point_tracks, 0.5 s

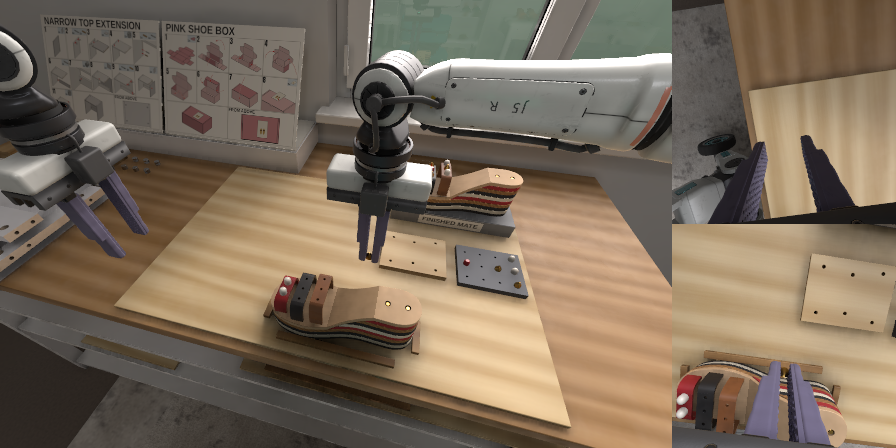R 56 47 470, 1 71 70, 97 17 -18, 9. L -333 23 448, 0 71 70, 24 -68 69, 40. Base. Camera 481, 0 -71 -70
0: (375.5, 194.7, 0.386)
1: (359.9, 249.4, 0.473)
2: (377.4, 252.7, 0.468)
10: (77.4, 174.1, 0.364)
11: (139.1, 224.4, 0.469)
12: (110.7, 251.2, 0.427)
base: (0.000, 0.000, 0.000)

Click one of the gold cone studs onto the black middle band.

0: (302.8, 209.4, 0.366)
1: (303.0, 264.3, 0.452)
2: (314.9, 266.7, 0.448)
10: (77.1, 174.1, 0.364)
11: (139.0, 224.4, 0.469)
12: (110.5, 251.2, 0.427)
